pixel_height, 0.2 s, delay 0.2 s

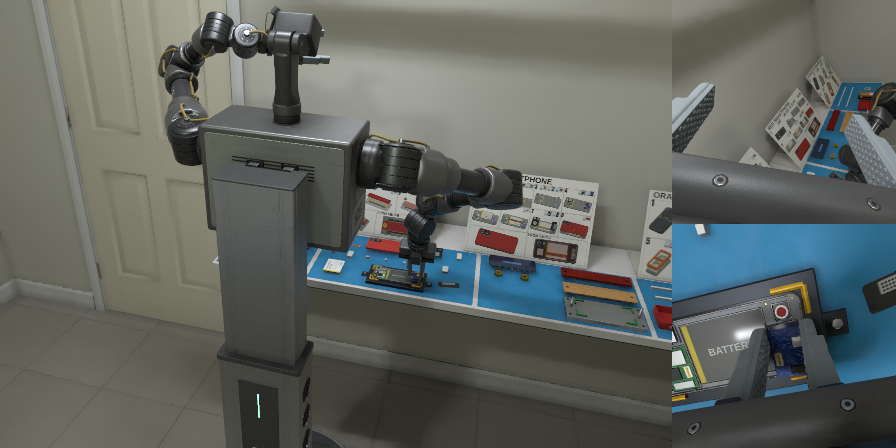R 288 993 1549, 6 97 24, 97 0 -26, 27. L -29 298 1600, 98 7 20, 15 42 -89, 110. Base. Camera 1033, 1 47 88, 100 -3 0

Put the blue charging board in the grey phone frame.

R415271039500499500497 L321045735 B500500500
